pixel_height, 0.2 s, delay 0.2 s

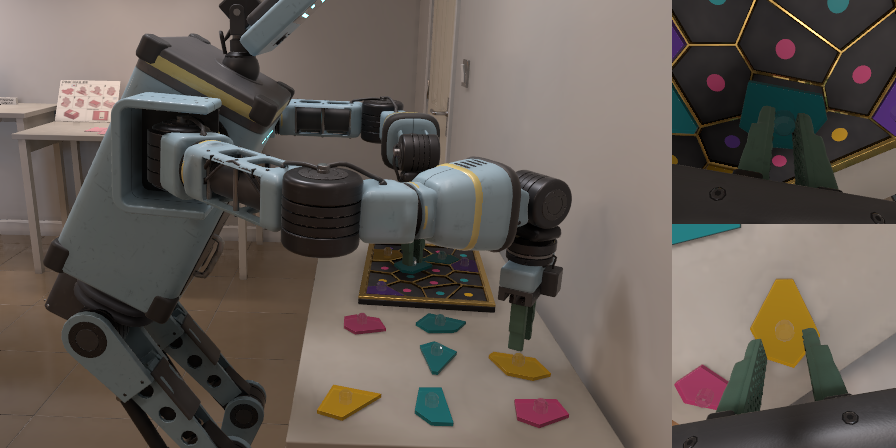R 278 421 839, 1 100 1, 52 -2 85, 31. L 158 420 1169, 0 100 1, -77 0 -64, 17. Base. Camera 472, 1 29 96, 100 -2 0

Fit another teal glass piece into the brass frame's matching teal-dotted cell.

R518346034499499500500 L410263039499501499483 B500500500
